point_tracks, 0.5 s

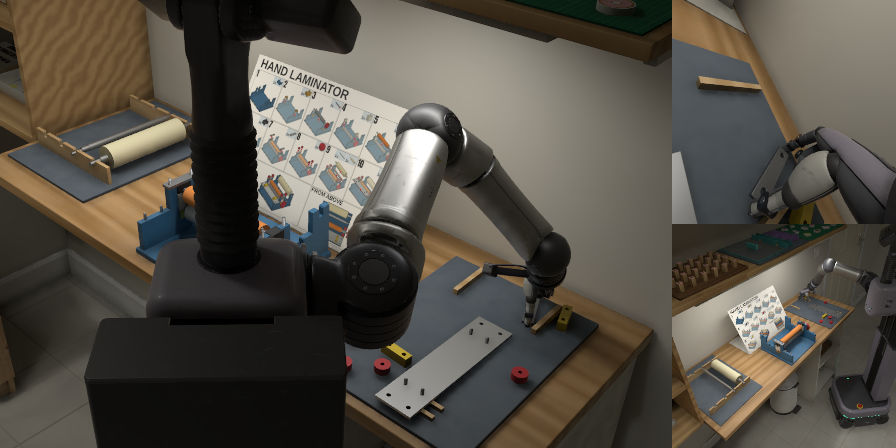R 342 144 1460, -2 84 53, 34 -50 80, 46, tips 13 -1 105, 13 79 106, 5 37 54, -8 34 49. Base. Camera 1779, 2 -84 -54
0: (541.6, 248.7, 1.396)
1: (528.0, 316.8, 1.434)
2: (533.9, 294.9, 1.487)
3: (0.013, -0.001, 0.105)
4: (0.013, 0.079, 0.106)
5: (0.005, 0.037, 0.054)
6: (-0.008, 0.034, 0.049)
base: (0.000, 0.000, 0.000)

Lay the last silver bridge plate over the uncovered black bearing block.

0: (530.0, 246.4, 1.401)
1: (517.4, 311.9, 1.444)
2: (522.3, 295.1, 1.485)
3: (0.013, 0.008, 0.107)
4: (0.013, 0.069, 0.107)
5: (0.005, 0.038, 0.053)
6: (-0.008, 0.035, 0.047)
